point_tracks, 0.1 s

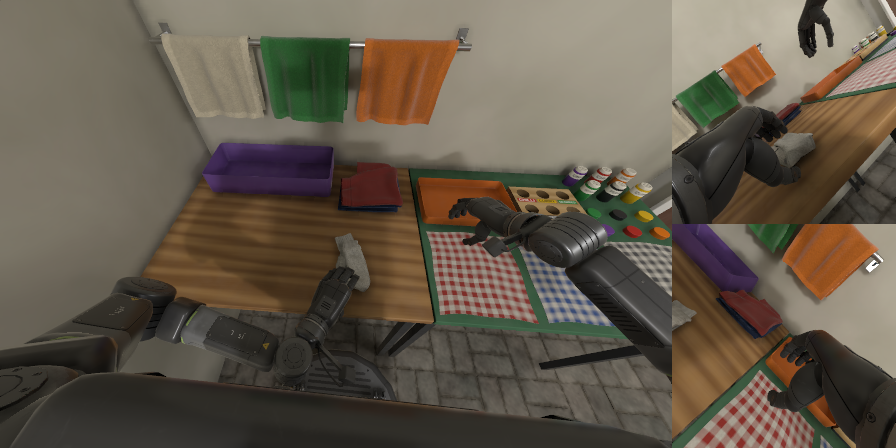R 315 9 590, -7 38 92, -25 -90 36, 56, tips 15 11 124, 21 82 125, 4 82 125, -13 82 122, -27 85 109. L 33 173 609, 32 2 95, -37 92 11, 58, tips 15 -10 125, 21 -83 125, 4 -82 125, -13 -83 122, -28 -85 109. Base. Head 5 52. Camera 1419, 0 -61 -80
0: (492.3, 204.9, 0.479)
1: (466.4, 240.5, 0.576)
2: (453.2, 213.1, 0.603)
3: (0.015, 0.011, 0.124)
4: (0.021, 0.082, 0.125)
5: (0.004, 0.082, 0.125)
6: (-0.013, 0.082, 0.122)
7: (-0.027, 0.085, 0.109)
10: (332.3, 303.1, 0.496)
11: (341.8, 302.2, 0.613)
12: (353.1, 275.7, 0.605)
13: (0.015, -0.010, 0.125)
14: (0.021, -0.083, 0.125)
15: (0.004, -0.082, 0.125)
16: (-0.013, -0.083, 0.122)
17: (-0.028, -0.085, 0.109)
base: (0.000, 0.000, 0.000)
head: (0.087, 0.906)

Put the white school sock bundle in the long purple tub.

0: (492.3, 204.8, 0.479)
1: (466.4, 240.4, 0.576)
2: (453.2, 213.0, 0.603)
4: (0.021, 0.081, 0.126)
5: (0.004, 0.082, 0.126)
6: (-0.013, 0.083, 0.122)
10: (330.3, 303.9, 0.485)
11: (339.3, 304.9, 0.601)
12: (351.0, 278.0, 0.597)
13: (0.015, -0.011, 0.125)
15: (0.004, -0.083, 0.125)
16: (-0.012, -0.083, 0.122)
17: (-0.027, -0.084, 0.109)
